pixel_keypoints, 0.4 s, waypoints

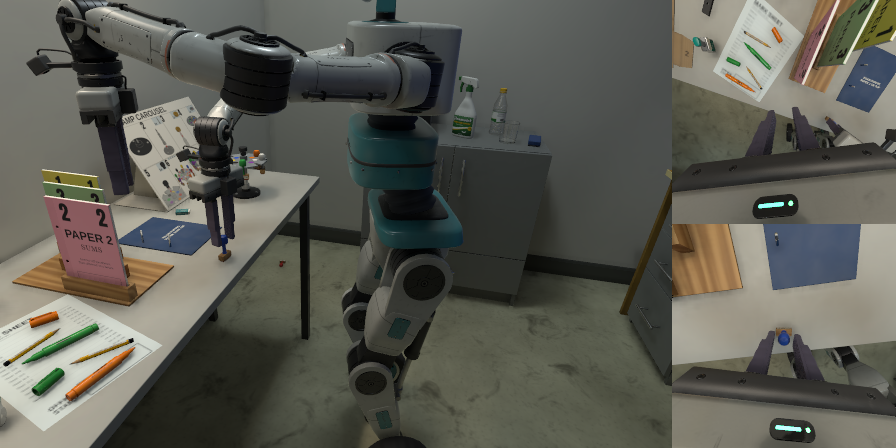R -273 32 1031, -2 89 45, 49 -38 78, 35. L -373 -71 746, -2 90 44, -25 -43 87, 32. Base. Camera 1313, 2 -90 -44

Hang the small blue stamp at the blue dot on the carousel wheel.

R382445496382517504392510488 L273335500 B500500500
